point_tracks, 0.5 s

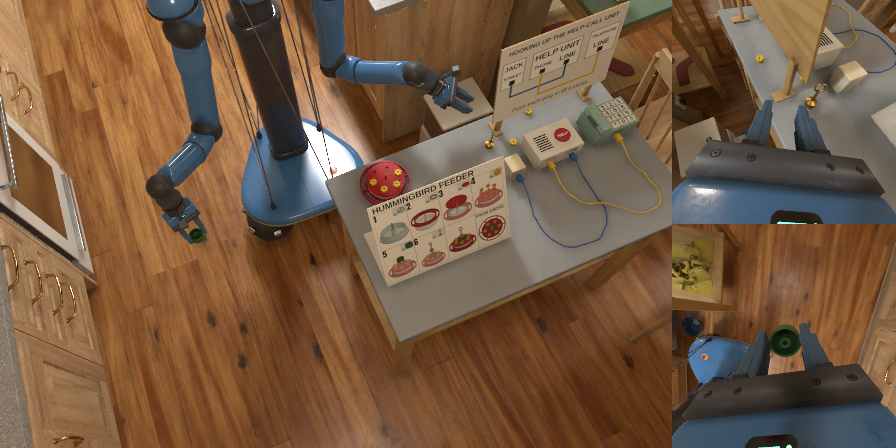R -439 32 1795, 28 62 74, -75 62 -23, 43. L 434 -392 1878, 84 34 42, -19 91 -36, 33. Base. Camera 1690, -7 -42 -91
0: (176.3, 208.8, 1.707)
1: (202.9, 226.9, 1.802)
2: (186.8, 239.3, 1.788)
10: (439.1, 87.3, 1.828)
11: (466.3, 110.3, 1.868)
12: (468.1, 96.6, 1.887)
base: (0.000, 0.000, 0.000)

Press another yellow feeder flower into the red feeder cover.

0: (213.7, 204.8, 1.703)
1: (238.4, 221.2, 1.800)
2: (227.5, 233.8, 1.785)
10: (467.3, 86.4, 1.880)
11: (497.5, 104.6, 1.907)
12: (497.5, 91.5, 1.929)
